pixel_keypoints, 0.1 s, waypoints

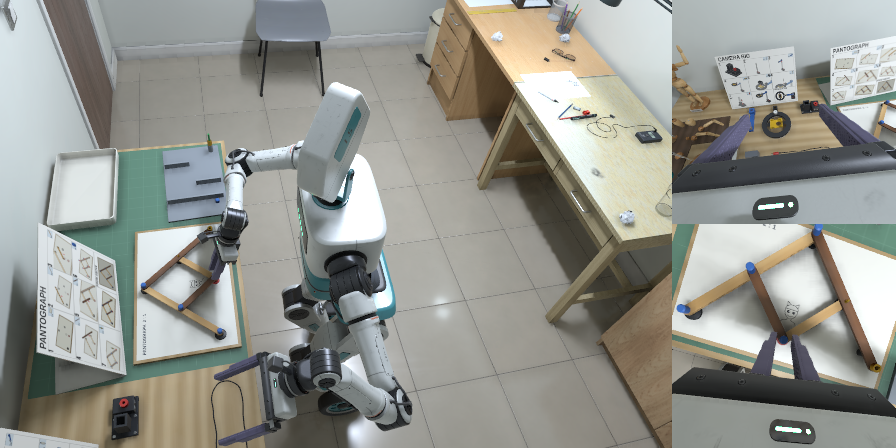R -398 156 1674, -38 66 65, -37 -75 55, 27. L -242 397 1106, -86 42 30, -20 -81 56, 128. Base. Camera 1510, 8 -61 -78

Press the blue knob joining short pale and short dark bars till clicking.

R385535496378578497375561497 L433746500 B500500500
